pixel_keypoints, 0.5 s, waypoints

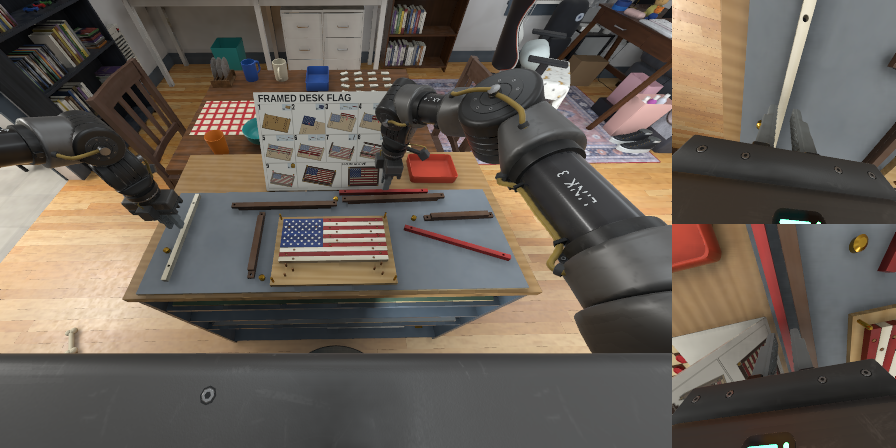R 160 -132 781, 0 56 83, 2 83 -56, 19. L -458 -1 684, 0 56 83, 100 -2 2, 19. Base. Head 0 56. Camera 637, 0 -56 -83

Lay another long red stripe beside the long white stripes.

R553405531 L312457500 B500500500
